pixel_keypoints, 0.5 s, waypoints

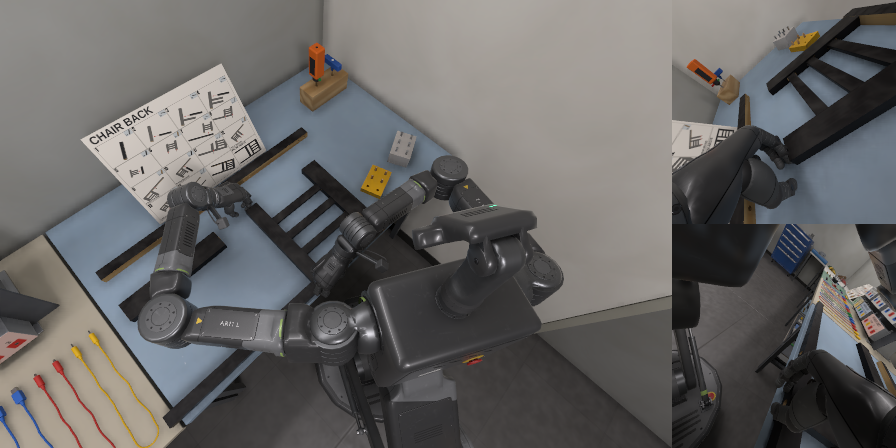R -18 178 924, -6 44 90, -68 64 -36, 21, tips 15 29 125, 24 64 126, 6 65 126, -10 40 66, -21 39 59. L -301 -43 1006, -7 41 91, -67 65 -34, 19, tips 15 -29 124, 24 -63 125, 6 -64 125, -10 -40 66, -22 -39 60. Base. Camera 930, 7 -42 -90

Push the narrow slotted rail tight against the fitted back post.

R498575500500586499492598503i500500499m496495498r500501500l500500501 L395448506396484503409469506t500500500i506500500m500500500r500500501l500500501 B500500500
